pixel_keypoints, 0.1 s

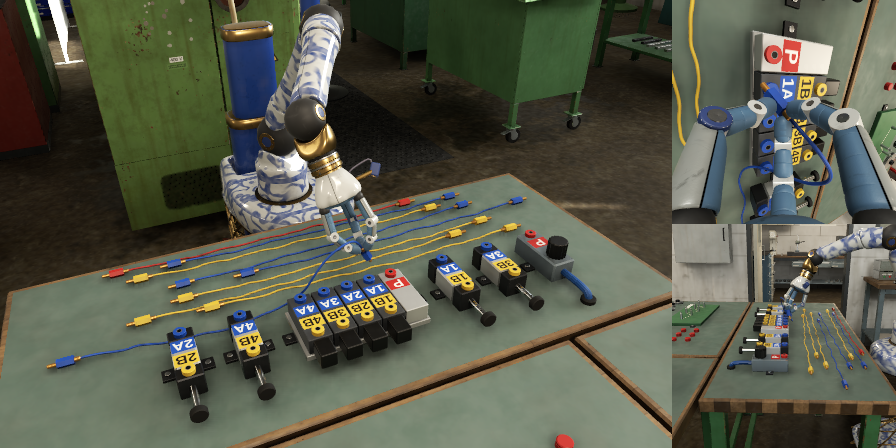R 46 40 1033, 40 90 17, -6 21 -97, 9, tips 0 -17 147, 10 5 145, -9 4 144. Base. Camera 701, -3 -85 -53

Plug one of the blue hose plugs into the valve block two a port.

R491442498516531485518533493t500500500i492500496m509499496 B500500500
